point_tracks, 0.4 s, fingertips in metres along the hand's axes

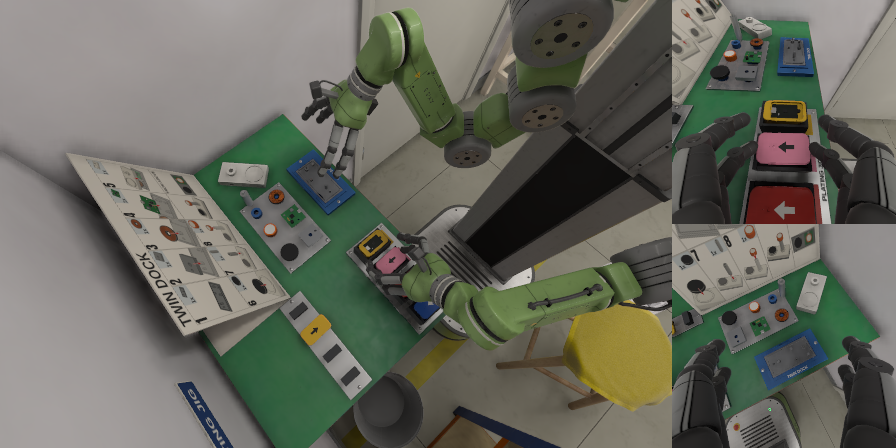R -30 -171 732, -50 48 72, -25 -88 41, 126, tips 18 -74 147, 18 74 147, -18 74 147, -18 -74 147. L 115 70 743, -49 -30 82, 75 -62 22, 76, tips 18 46 147, 18 -46 147, -18 -38 147, -18 38 147. Base. Camera 798, -3 -36 -93
0: (350.7, 100.2, 0.645)
1: (329.1, 170.3, 0.702)
2: (312.7, 116.0, 0.762)
3 thumb: (0.018, -0.074, 0.147)
4 index: (0.018, 0.074, 0.147)
5 middle: (-0.018, 0.074, 0.147)
6 ring: (-0.018, -0.074, 0.147)
10: (428.7, 280.2, 0.644)
11: (404.7, 241.7, 0.753)
12: (372.6, 270.5, 0.732)
13 thumb: (0.018, 0.046, 0.147)
14 index: (0.018, -0.046, 0.147)
15 middle: (-0.018, -0.038, 0.147)
16 ring: (-0.018, 0.038, 0.147)
base: (0.000, 0.000, 0.000)

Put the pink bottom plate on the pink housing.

0: (350.9, 100.1, 0.645)
1: (329.3, 170.2, 0.702)
2: (312.8, 116.0, 0.762)
10: (428.7, 280.5, 0.646)
11: (404.7, 242.0, 0.755)
12: (372.7, 270.8, 0.733)
15 middle: (-0.018, -0.051, 0.147)
16 ring: (-0.018, 0.051, 0.147)
